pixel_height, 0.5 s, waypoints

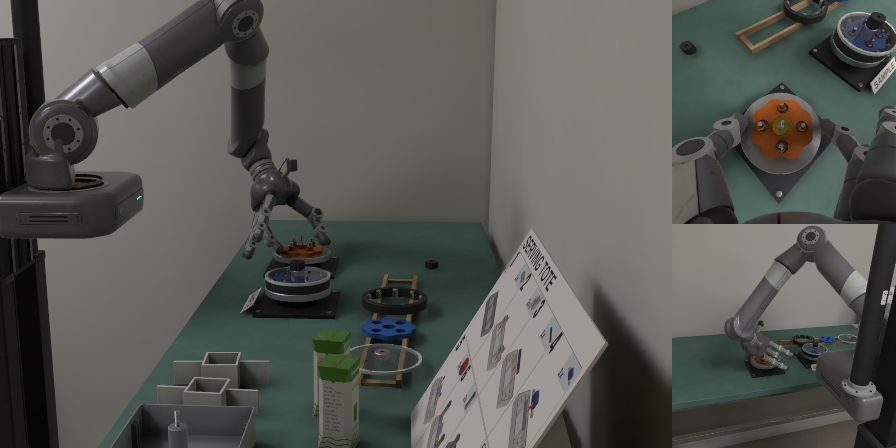R -81 454 1872, 44 71 -55, -77 -2 -64, 100, tips 0 -63 176, 30 122 160, 0 60 178, -30 118 163. Base. Camera 519, 0 22 98, 100 0 0

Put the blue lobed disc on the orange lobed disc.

R299237070500500500499t500501500i500502498m500500500r500507495 B500500500
